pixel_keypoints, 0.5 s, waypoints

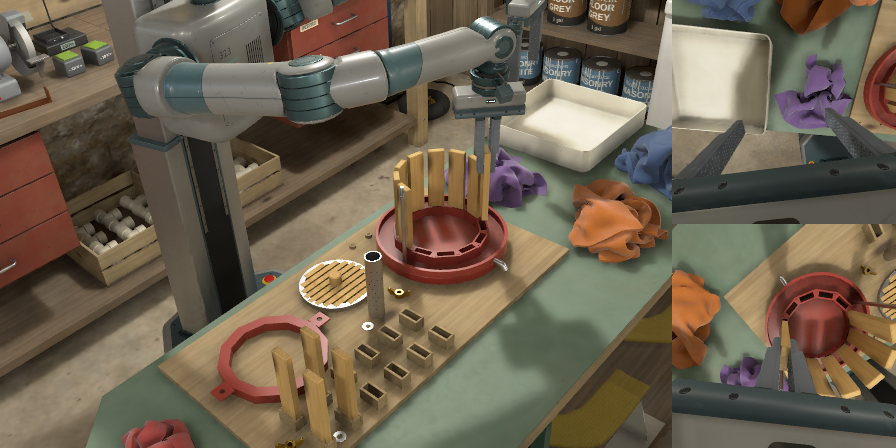R 296 -116 1442, 8 81 58, -100 6 5, 11. L 428 -359 1665, 8 81 58, -51 53 -68, 128. Base. Camera 967, -9 -81 -58

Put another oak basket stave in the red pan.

R649356516651434515642435515 L689188500 B500500500
